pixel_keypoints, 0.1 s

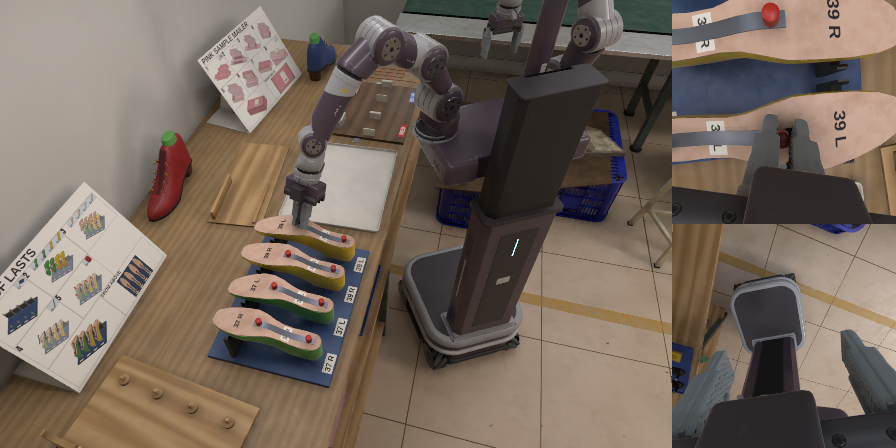R 531 -563 1585, 4 66 75, 97 -22 13, 94. L -93 -6 1276, -16 86 48, -85 -37 37, 13. Base. Camera 1946, -4 -66 -75

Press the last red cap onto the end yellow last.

R669187500645245500677237500 L469434499460493498467497502 B500500500
